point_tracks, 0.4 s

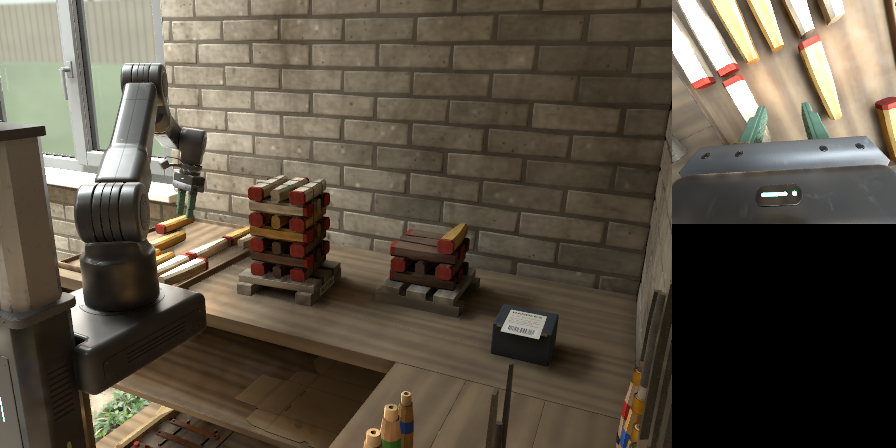R -472 -36 1805, -16 98 13, -69 -21 69, 47. Base. Camera 625, 1 -96 -29
0: (188.7, 173.6, 1.789)
1: (189.4, 213.7, 1.782)
2: (178.3, 209.5, 1.829)
base: (0.000, 0.000, 0.000)

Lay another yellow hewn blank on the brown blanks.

0: (169.4, 186.7, 1.837)
1: (174.3, 225.6, 1.835)
2: (159.1, 222.5, 1.867)
